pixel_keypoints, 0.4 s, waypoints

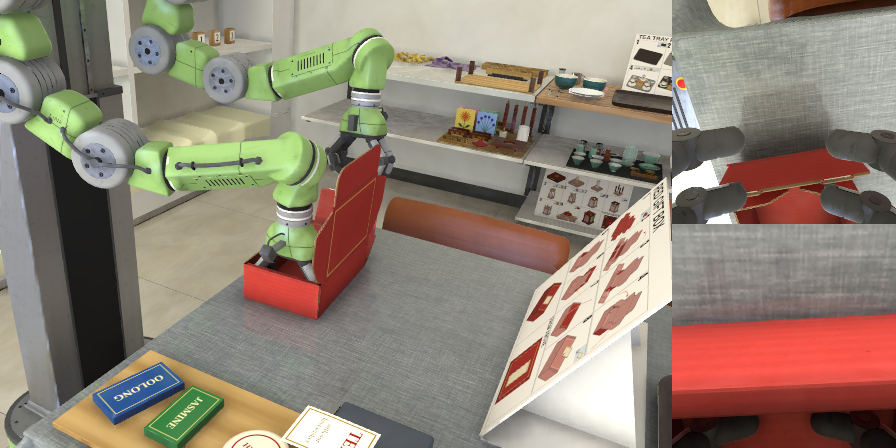R -78 129 1019, -6 90 42, -90 -23 37, 31, tips 19 -23 130, 18 24 131, -18 23 131, -18 -23 131. L 46 -93 1205, -8 96 28, 83 22 -52, 43, tips 19 30 130, 18 -29 131, -18 -30 131, -18 30 131. Base. Camera 551, 6 -91 -42

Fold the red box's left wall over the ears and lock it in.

R455527507467623506440610507t500500500i500501504m500504503r500500502 L532349521528439512525430529t500499500i500500500m500499500r500500500 B500500500
